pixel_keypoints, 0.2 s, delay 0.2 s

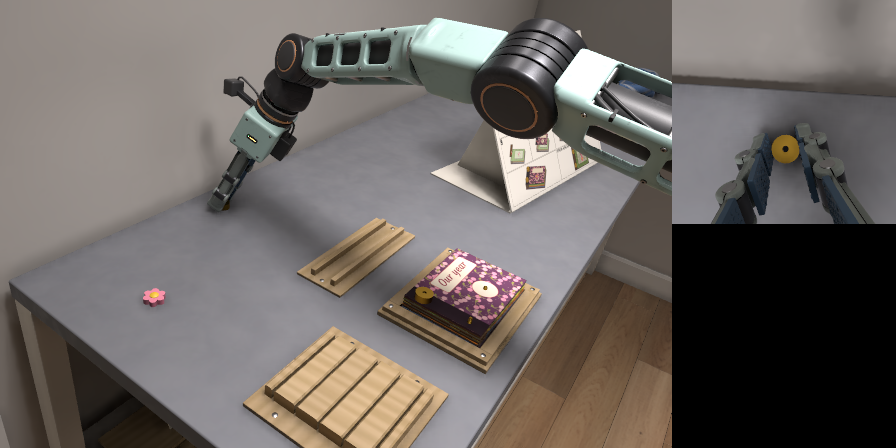R -191 -50 976, -52 65 55, 28 -47 83, 24. Camera 519, 11 -84 -53

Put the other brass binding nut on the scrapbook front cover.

R419364491385446502390438481
